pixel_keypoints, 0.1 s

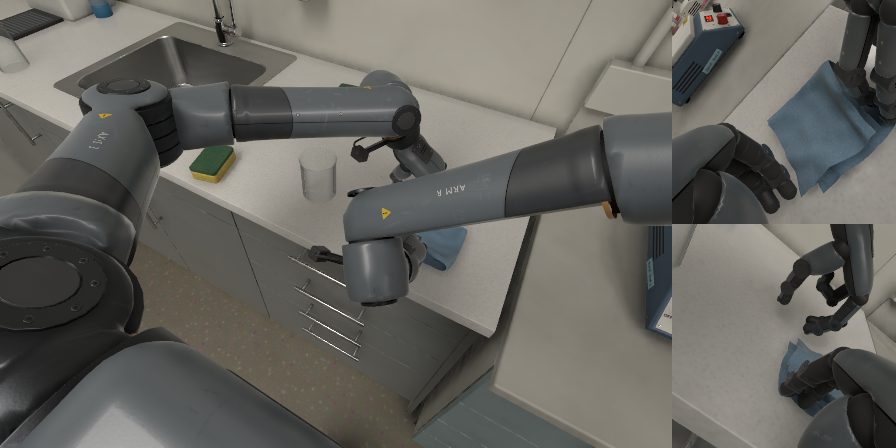R 97 88 622, 4 58 82, 54 -70 47, 96, tips 17 -11 123, 29 104 124, 6 105 125, -13 41 67. L 152 -59 706, -4 43 90, -89 -43 16, 36, tips 16 -21 123, 26 -73 125, 6 -73 125, -13 -41 66. Camera 555, 0 -62 -79

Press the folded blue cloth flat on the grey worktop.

R561519508538611505567542504t500500500i500501500m500496501r500500500 L585408498555450498583470497t500500500i500500500m500499500r500500500
